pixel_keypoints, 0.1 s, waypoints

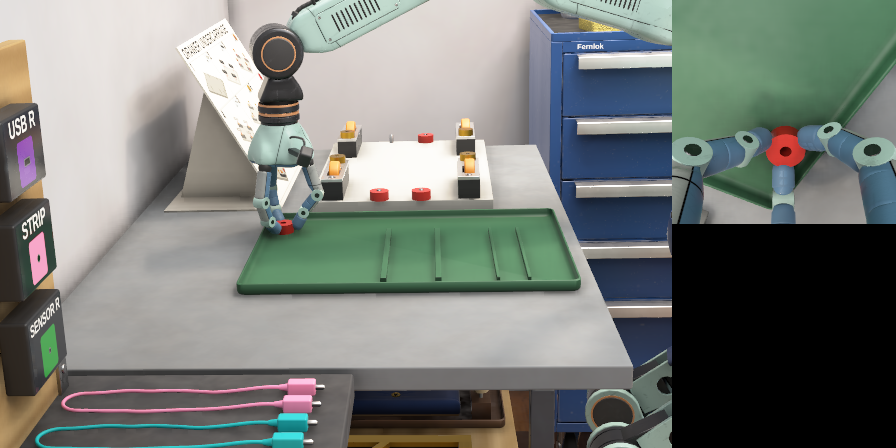R -77 -4 1657, 3 96 28, -100 1 9, 23, tips 0 -19 145, 18 10 146, -16 9 146. Base. Camera 1238, -4 -96 -28

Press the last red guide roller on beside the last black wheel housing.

R444368499457486499438486499t500509496i486493493m514493493 B501500500
